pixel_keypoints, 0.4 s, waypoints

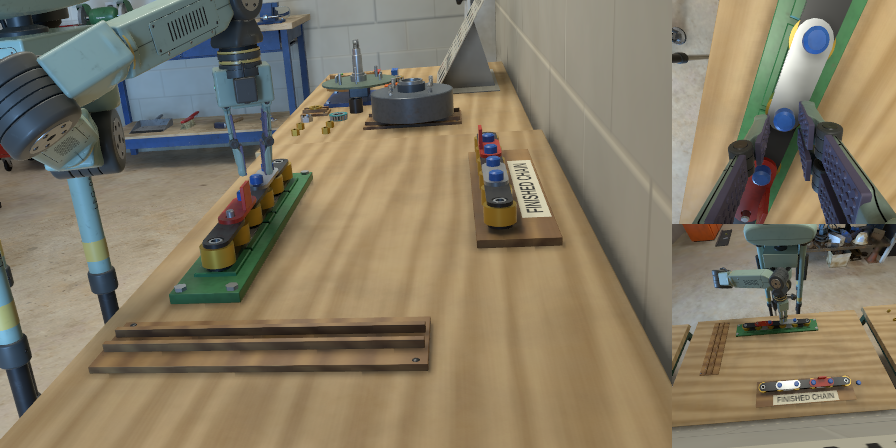R -127 -96 1155, 10 94 34, 98 -16 16, 26. Base. Camera 380, -9 -94 -33

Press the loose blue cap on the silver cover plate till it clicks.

R407291500411407502424405498
